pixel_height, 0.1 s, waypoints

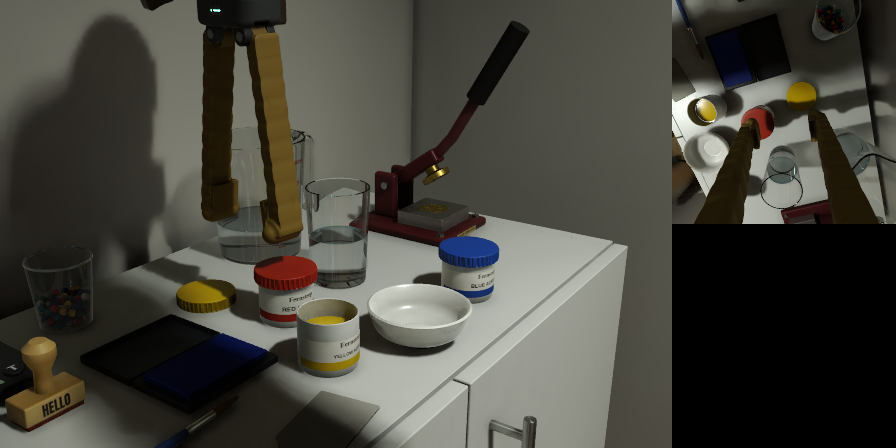R -92 251 764, 0 100 0, -70 0 71, 80. Camera 353, 0 33 94, 100 1 0

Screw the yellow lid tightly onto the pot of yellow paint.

R210222088500415501500
